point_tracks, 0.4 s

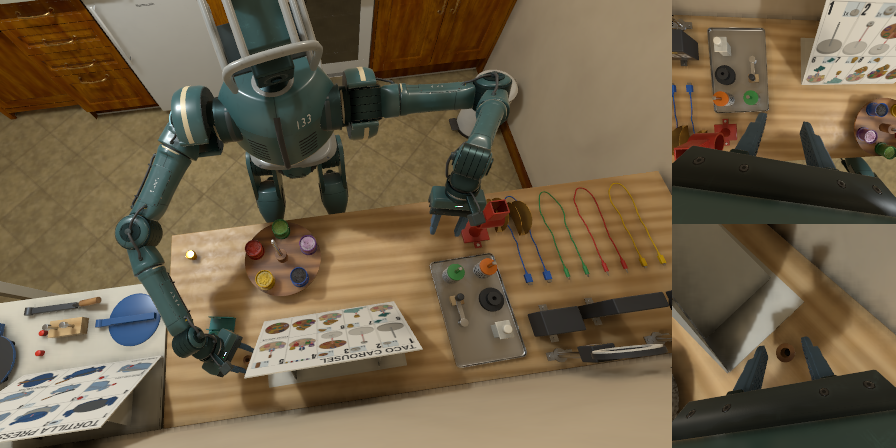R -260 395 989, 50 50 71, -39 86 -33, 48. L 265 14 824, -1 65 76, -100 -8 6, 48. Base. Camera 1920, -2 -36 -93
0: (214.9, 349.2, 0.904)
1: (251.3, 347.5, 1.000)
2: (240.1, 370.6, 0.978)
10: (458.5, 193.0, 0.733)
11: (430.2, 227.4, 0.826)
12: (458.5, 229.7, 0.822)
base: (0.000, 0.000, 0.000)

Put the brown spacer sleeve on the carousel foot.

0: (218.6, 348.8, 0.931)
1: (251.5, 351.9, 1.022)
2: (245.2, 364.8, 1.010)
10: (458.4, 193.0, 0.733)
11: (430.2, 227.4, 0.826)
12: (458.5, 229.7, 0.822)
